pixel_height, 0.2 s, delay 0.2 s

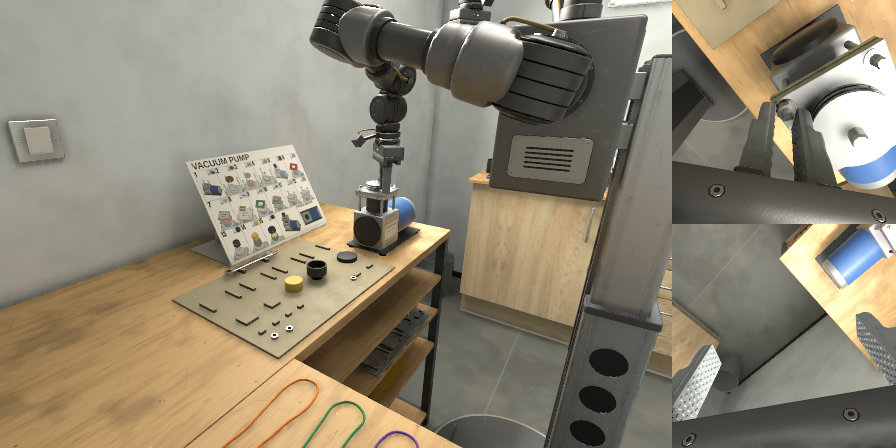R 376 -88 1179, -1 100 0, -91 -1 -41, 110. L 133 253 995, 0 100 0, -16 0 99, 15. Base. Camera 444, 0 34 94, 100 0 0

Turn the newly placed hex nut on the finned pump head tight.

R465057532 L384187191500507500493 B500500500
